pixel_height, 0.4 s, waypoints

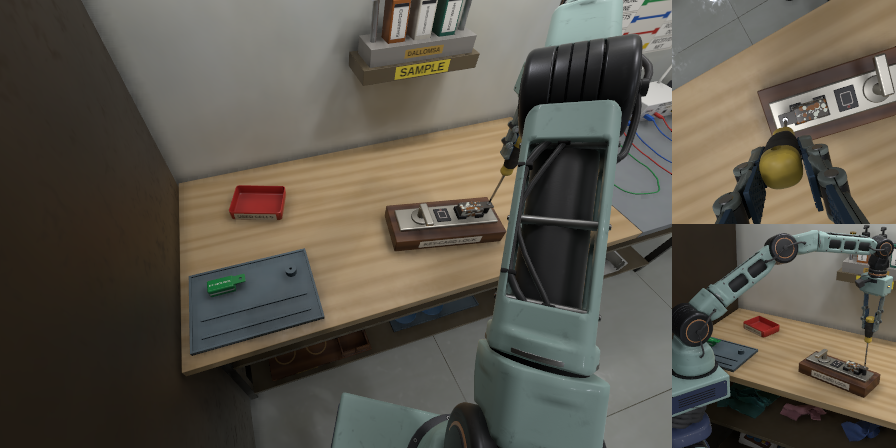R 408 466 597, 1 100 -5, -100 1 -7, 31. Base. Head 12 51. Camera 735, 0 78 63, 100 0 0

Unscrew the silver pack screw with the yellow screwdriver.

R515148265500500499469 B500500500 E499500
